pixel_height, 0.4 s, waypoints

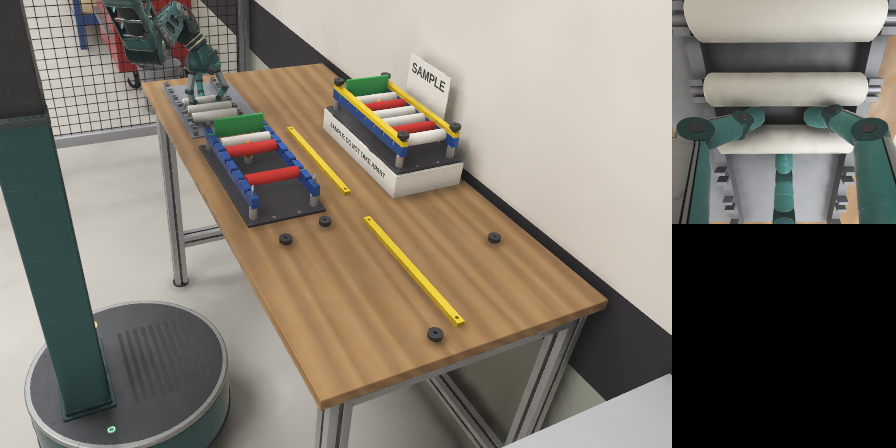R -325 735 1630, 2 100 -5, -100 3 7, 45, tips 0 -30 152, 27 15 152, -27 16 152. Base. Camera 756, 4 57 82, 100 -7 0

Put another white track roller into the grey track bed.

R205100022501500501478t500505500i495497500m508496500 B500500500
